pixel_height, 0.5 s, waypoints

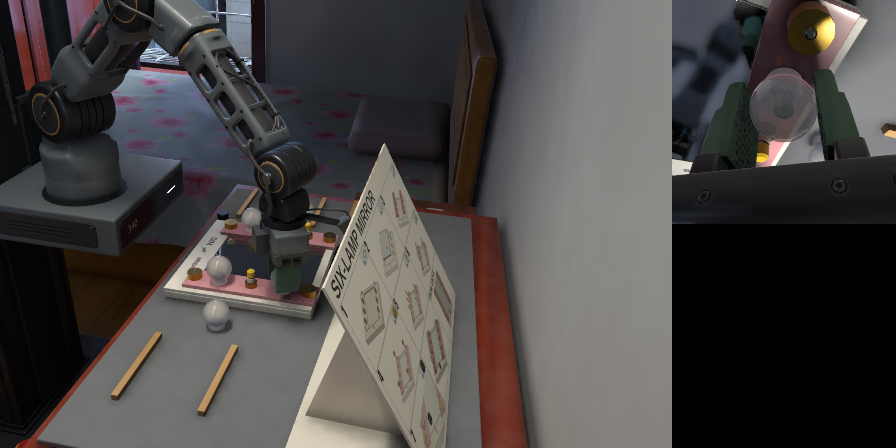R -57 533 807, -1 100 1, 34 1 -94, 40. Base. Camera 599, 3 47 88, 100 -6 0

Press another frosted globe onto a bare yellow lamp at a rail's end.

R282275066500500500511 B500500500
